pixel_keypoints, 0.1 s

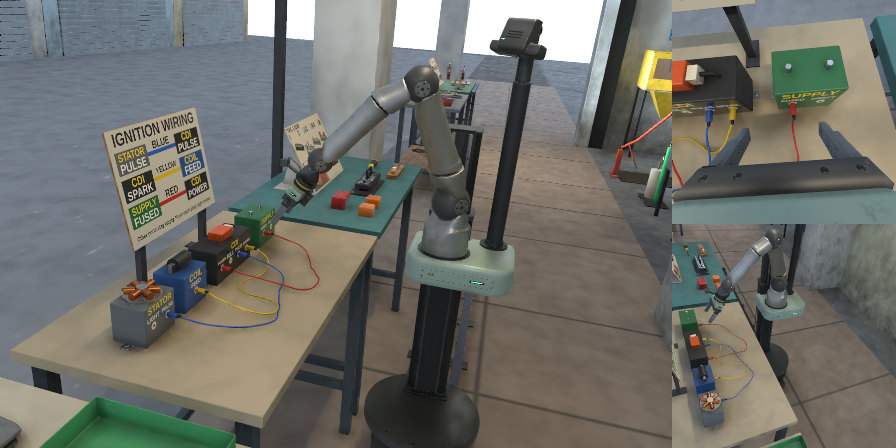R -170 -30 1772, -56 71 44, 29 -33 90, 98. Camera 1585, 6 -93 -36

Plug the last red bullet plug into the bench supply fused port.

R475431474445482471461463479
